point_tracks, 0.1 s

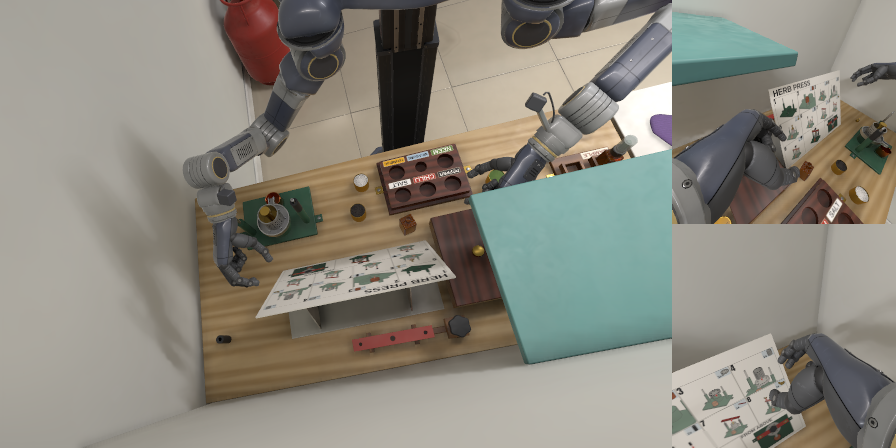R -168 99 782, 69 52 50, -52 84 -16, 42, tips 15 18 124, 24 75 126, 6 76 125, -10 40 66, -22 39 59. L 289 -77 754, -57 11 81, 21 -94 28, 29, tips 16 -16 125, 15 -77 126, 6 -44 74, -10 -40 66, -21 -39 59. Base. Camera 999, -16 -31 -94
0: (211.7, 240.9, 0.721)
1: (266.5, 256.1, 0.787)
2: (250.8, 280.3, 0.777)
3: (0.015, 0.018, 0.124)
4: (0.024, 0.075, 0.126)
5: (0.006, 0.076, 0.125)
6: (-0.010, 0.040, 0.066)
7: (-0.022, 0.039, 0.059)
10: (528.6, 173.7, 0.657)
11: (472.3, 176.1, 0.761)
12: (470.0, 197.2, 0.747)
13: (0.016, -0.016, 0.125)
14: (0.015, -0.077, 0.126)
15: (0.006, -0.044, 0.074)
16: (-0.010, -0.040, 0.066)
17: (-0.021, -0.039, 0.059)
base: (0.000, 0.000, 0.000)

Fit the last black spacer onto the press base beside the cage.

0: (200.7, 251.0, 0.737)
1: (253.2, 269.7, 0.803)
2: (234.9, 291.3, 0.796)
7: (-0.021, 0.039, 0.059)
10: (528.8, 173.7, 0.657)
11: (472.5, 176.0, 0.761)
12: (470.2, 197.1, 0.747)
13: (0.015, -0.016, 0.125)
15: (0.006, -0.043, 0.073)
